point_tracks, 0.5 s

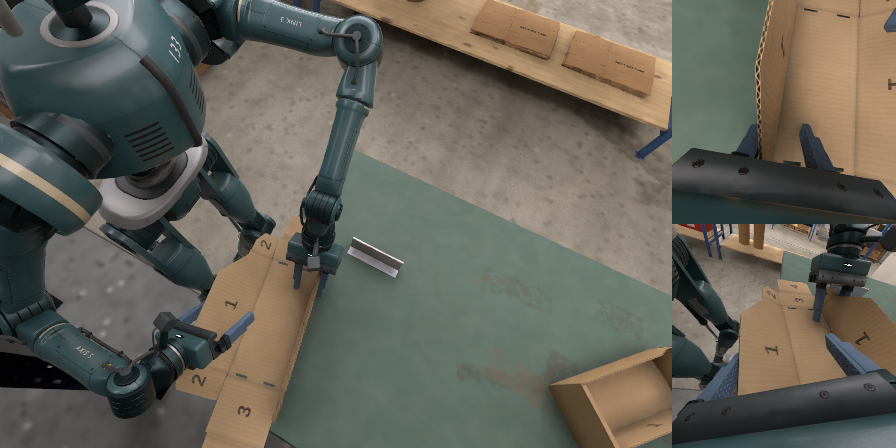R -225 181 716, 46 -38 80, 88 9 -46, 110. L -61 142 793, -17 84 52, -95 -28 14, 46. Base. Camera 795, 6 -44 -89
0: (176.4, 351.4, 0.620)
1: (202.0, 305.4, 0.746)
2: (249.2, 318.4, 0.686)
10: (315.7, 242.9, 0.731)
11: (294.4, 281.5, 0.798)
12: (321.7, 290.5, 0.788)
base: (0.000, 0.000, 0.000)

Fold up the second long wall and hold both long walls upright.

0: (207.3, 362.2, 0.564)
1: (230.0, 310.1, 0.690)
2: (283.6, 325.5, 0.629)
10: (314.9, 244.2, 0.736)
11: (293.9, 282.1, 0.804)
12: (321.1, 291.2, 0.794)
